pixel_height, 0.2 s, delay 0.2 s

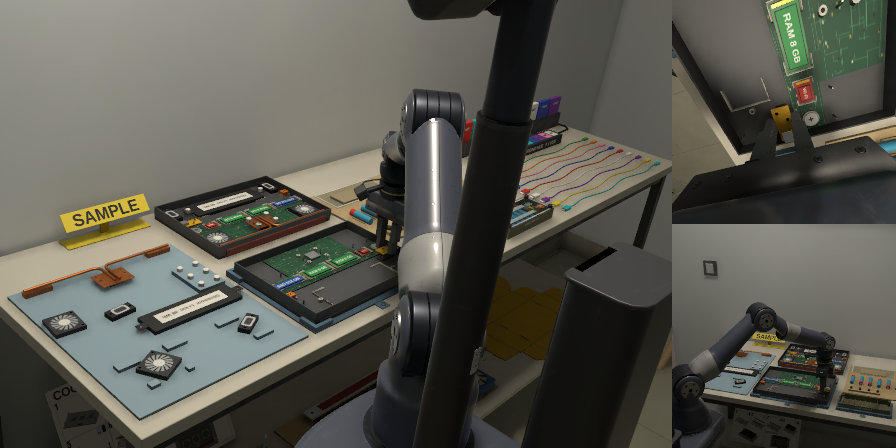R 191 762 1478, 0 100 0, -72 0 70, 23. Base. Camera 809, 5 44 90, 99 -10 0

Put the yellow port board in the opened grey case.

R385245044500500500492 B500500500
